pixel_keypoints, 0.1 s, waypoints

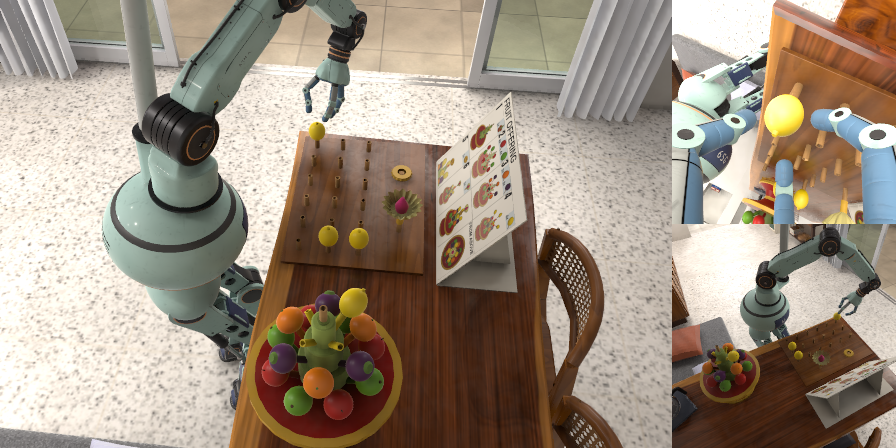R -38 -308 1697, -29 88 38, 93 35 -11, 57, tips 0 -37 147, 32 18 147, -32 19 146. Base. Camera 1997, 1 -64 -77

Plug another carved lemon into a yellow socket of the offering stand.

R494288509470345508493357508t500500500i500500499m501500500 B500500500
